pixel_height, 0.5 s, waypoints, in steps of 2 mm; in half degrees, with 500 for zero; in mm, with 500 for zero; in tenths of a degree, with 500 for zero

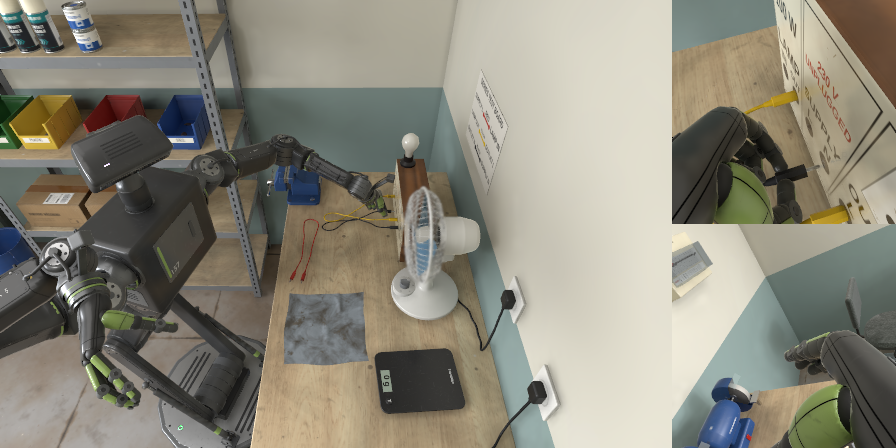R -290 602 313, 87 45 -19, -19 -5 -98, 96, tips 15 -12 123, 21 106 124, 4 106 125, -13 107 122, -28 104 102. L 163 1075 1122, 46 87 -17, 0 -20 -98, 1, tips 18 -35 106, 19 -56 108, 7 -45 63, -10 -42 56, -22 -42 51. Base. Camera 1977, -1 71 71, 100 2 0

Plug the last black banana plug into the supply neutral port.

Rt500500500 L387212451500500500499t501491496i502509495m500500500r500500500l500500500 B500500500
